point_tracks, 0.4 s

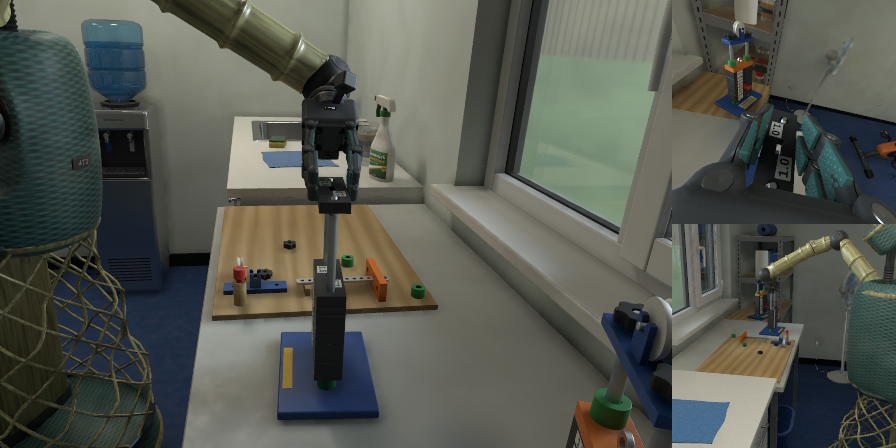R -4 -60 667, 5 74 -67, -100 0 -8, 40. Base. Camera 494, 4 -94 -35
0: (328.1, 122.5, 0.748)
1: (354.3, 177.5, 0.669)
2: (309.2, 177.0, 0.665)
base: (0.000, 0.000, 0.000)

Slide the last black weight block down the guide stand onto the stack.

0: (328.3, 131.0, 0.752)
1: (349.4, 186.7, 0.673)
2: (313.4, 186.3, 0.669)
